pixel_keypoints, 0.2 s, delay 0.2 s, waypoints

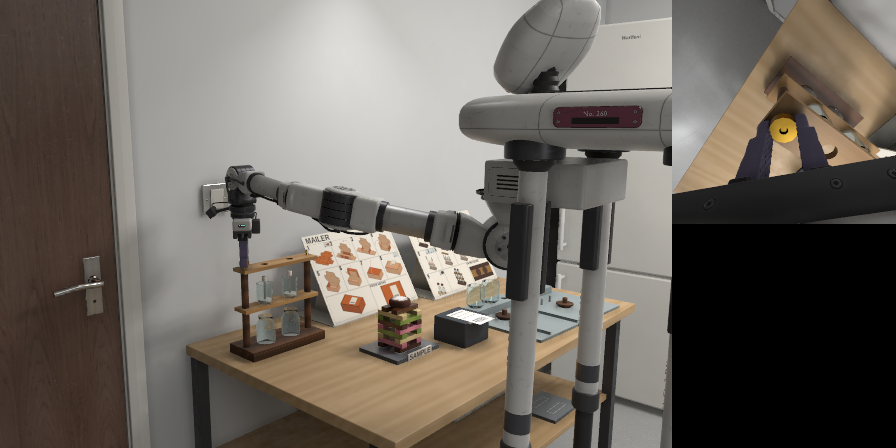R -245 100 1648, 1 98 18, -9 -18 98, 25. Base. Camera 1419, -1 -99 -17

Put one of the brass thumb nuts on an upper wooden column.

R407488500405555508411553491 B500500500
